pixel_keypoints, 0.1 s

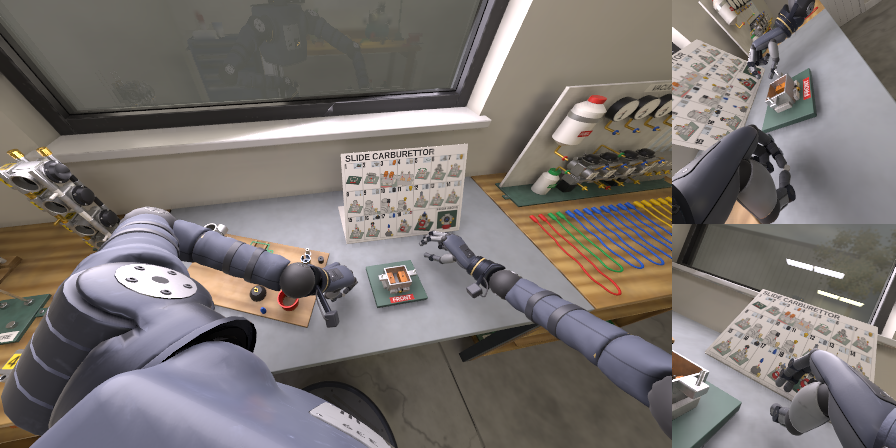R 288 80 715, -52 13 85, -24 -97 1, 23, tips 15 28 124, 23 65 125, 6 66 125, -10 41 66, -22 39 59. L 19 202 650, 3 63 78, -82 46 -34, 0, tips 18 -36 106, 19 -55 108, 6 -44 69, -10 -41 61, -21 -40 55. Base. Head 32 48. Camera 632, 0 -67 -74

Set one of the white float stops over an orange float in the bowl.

R626533500590543500587528500t500500500i500499500m500499500r500500500l500500500 L501566524502606500510598504t500499499i500501498m500500500r500500500l501501501 B500500500
